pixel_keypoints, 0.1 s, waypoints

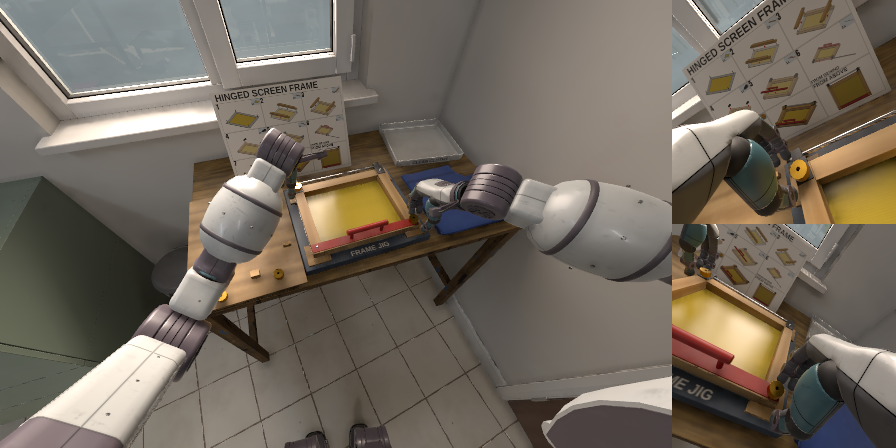R 241 -18 711, -1 59 81, -21 -79 57, 42, tips 22 27 153, 34 89 154, 9 89 155. L -154 -117 798, 0 59 81, 44 73 -53, 40, tips 21 -27 153, 34 -88 154, 9 -88 155. Base. Head -8 54. Camera 641, 0 -59 -80

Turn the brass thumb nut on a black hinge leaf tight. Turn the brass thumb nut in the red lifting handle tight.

R597445500588504496578475504t500500500i500500500m500500500 L443392479452447484447431479t500500500i500500501 B500500500 E500500
